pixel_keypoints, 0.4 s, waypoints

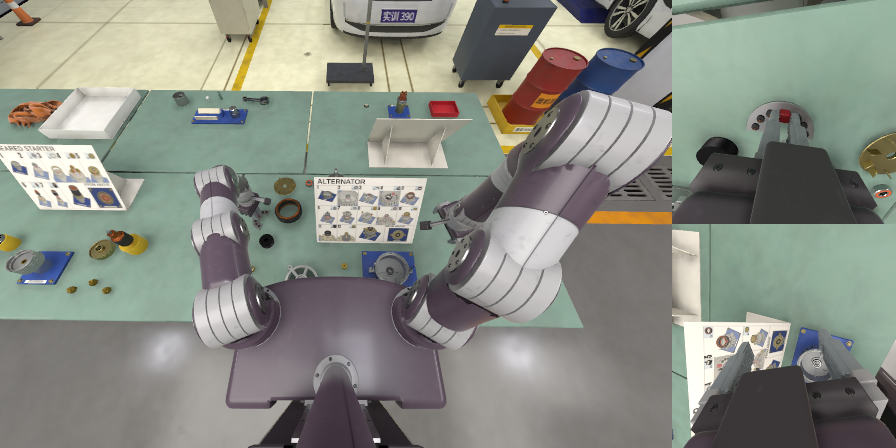R 351 4 721, 19 14 97, 37 91 -21, 94. L -365 -39 1031, 0 47 88, 30 -84 45, 15. Base. Head 0 62. Camera 918, 0 -47 -88

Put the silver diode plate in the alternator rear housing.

R620491500 L411459435421475445419481453 B500500500 E500500
